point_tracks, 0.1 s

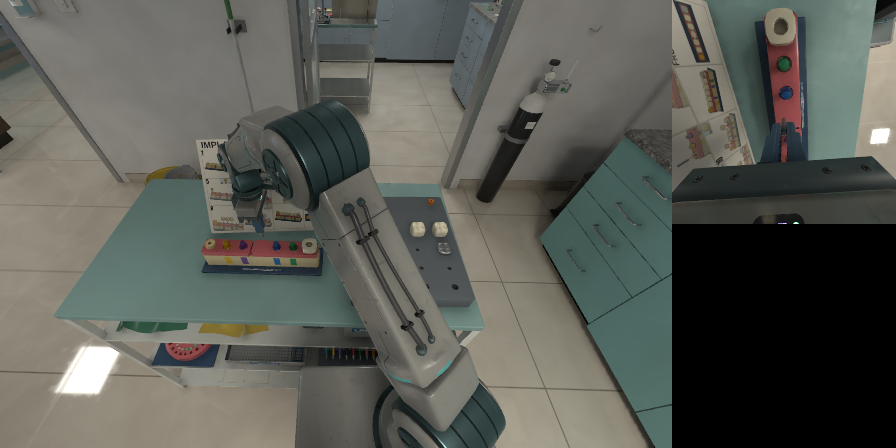R -207 7 769, 0 67 74, -3 74 -67, 7. Base. Camera 736, 0 -66 -75
0: (248.9, 192.1, 0.680)
1: (259.9, 221.8, 0.777)
2: (257.8, 229.1, 0.760)
base: (0.000, 0.000, 0.000)

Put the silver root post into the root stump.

0: (225.2, 192.7, 0.679)
1: (238.7, 223.1, 0.775)
2: (236.8, 228.6, 0.762)
